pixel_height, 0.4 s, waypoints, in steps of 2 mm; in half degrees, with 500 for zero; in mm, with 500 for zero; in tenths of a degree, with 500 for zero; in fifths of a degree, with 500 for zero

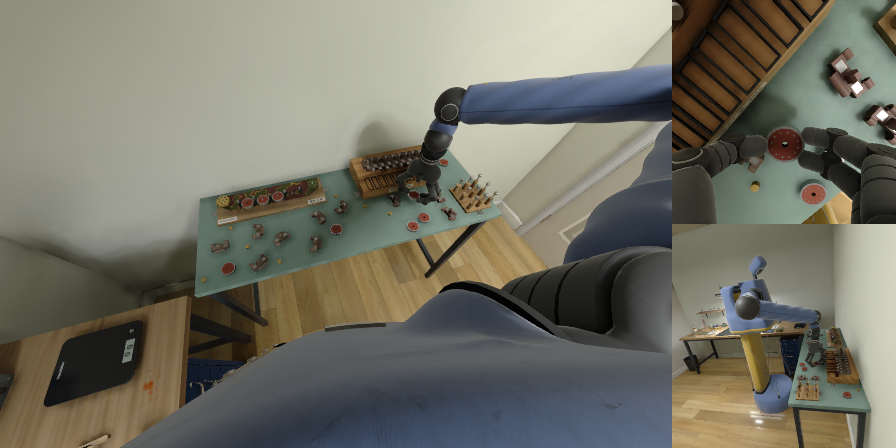R 305 692 578, 0 100 0, 82 0 -57, 36, tips 0 -30 158, 15 29 160, -15 27 160. Base. Head -16 57. Camera 1533, 0 84 54, 100 1 0

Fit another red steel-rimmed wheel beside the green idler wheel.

R377188438500523500486t500505498i500496499m500495499 B500500500
